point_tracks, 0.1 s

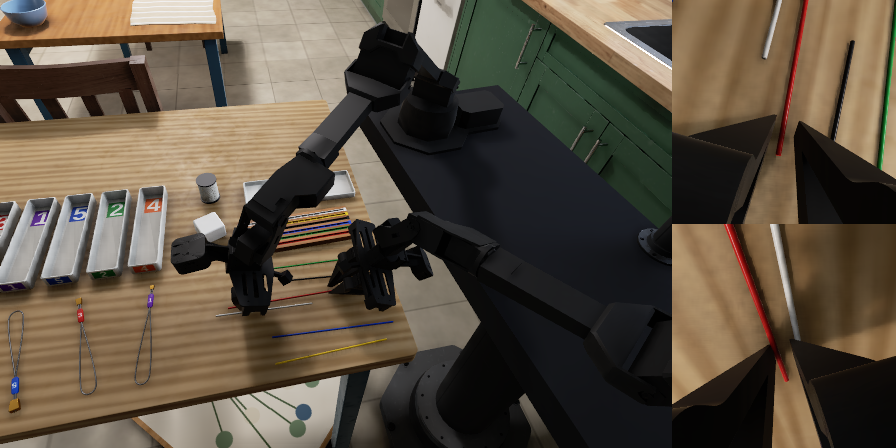R -155 131 670, -30 71 64, 23 70 -67, 10. L 0 110 702, -59 52 61, -17 -83 54, 12. Camera 608, 5 -67 -74
0: (254.0, 254.4, 0.593)
1: (240.4, 294.8, 0.680)
2: (241.7, 310.0, 0.660)
10: (380.8, 253.3, 0.628)
11: (333.2, 278.1, 0.710)
12: (336.4, 294.8, 0.693)

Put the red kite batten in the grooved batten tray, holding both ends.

0: (252.5, 254.6, 0.593)
1: (239.1, 294.9, 0.679)
2: (240.4, 310.1, 0.659)
10: (380.7, 253.2, 0.628)
11: (333.3, 278.3, 0.710)
12: (336.4, 294.6, 0.693)
